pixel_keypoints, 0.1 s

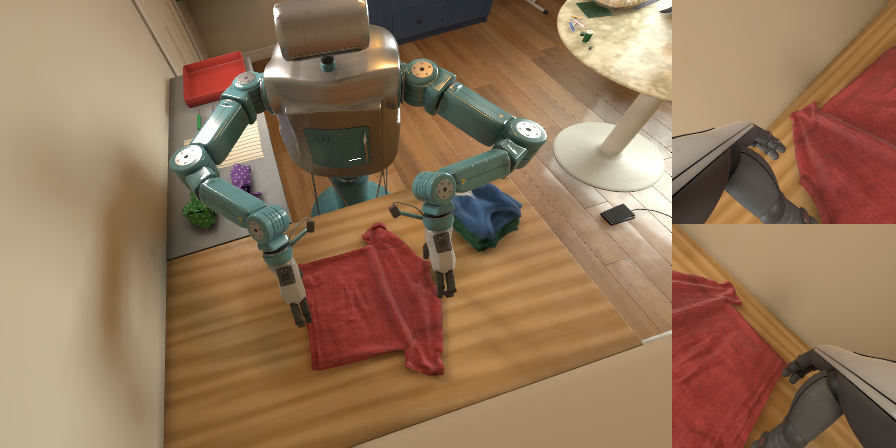R -82 184 784, 12 54 83, 23 80 -55, 89, tips 15 -5 124, 21 98 125, 4 98 126. L 236 120 775, 13 56 82, -20 -79 58, 89, tips 15 5 124, 21 -99 125, 4 -98 125. Base. Camera 818, -12 -54 -83

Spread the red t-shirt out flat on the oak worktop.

R457583506t500500500i500500500m500500500 L601536510587546506603601512t500500500i500500500m500500500 B500500500
